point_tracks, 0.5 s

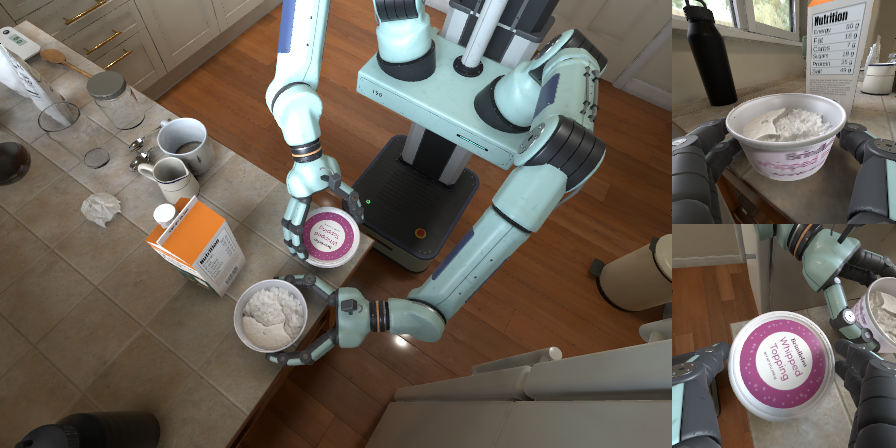R -16 18 778, 21 84 50, -81 44 -39, 137, tips 0 -81 177, 15 76 179, -15 81 177. L -109 187 706, -99 5 9, -1 -90 44, 119, tips 0 74 177, 15 -69 178, -15 -65 178. Camera 1651, 4 -45 -89
0: (314.5, 182.1, 0.718)
1: (356.0, 215.9, 0.809)
2: (297.1, 248.3, 0.747)
3: (0.000, -0.081, 0.177)
4: (0.015, 0.076, 0.179)
5: (-0.015, 0.081, 0.177)
10: (340.3, 316.2, 0.695)
11: (281.8, 283.7, 0.737)
12: (277.5, 355.2, 0.675)
13: (0.000, 0.074, 0.177)
14: (0.015, -0.069, 0.178)
15: (-0.015, -0.065, 0.178)

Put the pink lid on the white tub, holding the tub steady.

0: (301.1, 189.9, 0.636)
1: (342.2, 236.5, 0.716)
2: (273.7, 257.3, 0.671)
3: (0.000, -0.078, 0.177)
5: (-0.015, 0.075, 0.179)
10: (340.3, 316.2, 0.695)
11: (281.7, 287.2, 0.733)
12: (277.8, 351.1, 0.678)
13: (0.000, 0.071, 0.177)
14: (0.015, -0.064, 0.179)
15: (-0.015, -0.064, 0.178)
